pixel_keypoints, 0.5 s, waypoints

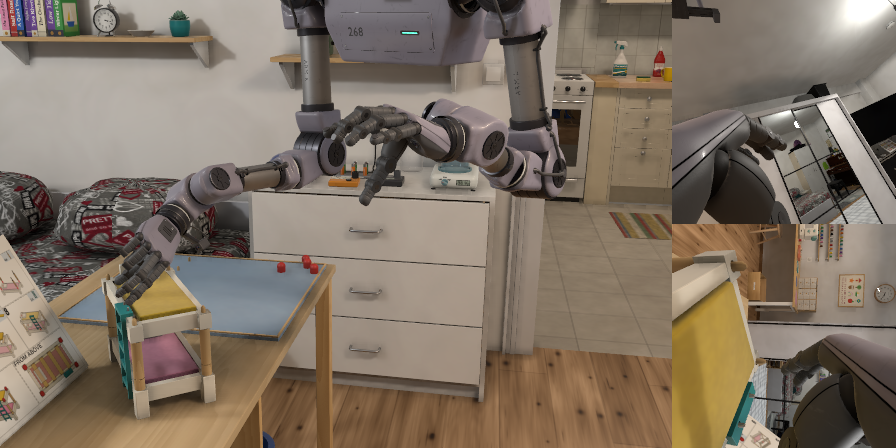R -365 108 1274, -71 69 -17, 36 14 -92, 96, tips 15 -12 123, 26 105 124, 5 103 125, -11 40 66, -27 38 59. L 21 -76 967, -71 65 -27, 35 66 66, 96, tips 15 12 123, 26 -105 124, 5 -106 125, -16 -106 122, -40 -102 103. Base. Camera 679, 0 -96 -28

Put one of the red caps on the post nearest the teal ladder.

R354508527301568520312593540t500516501i499489500m500488500r500500500l500500500 L576331500 B500500500
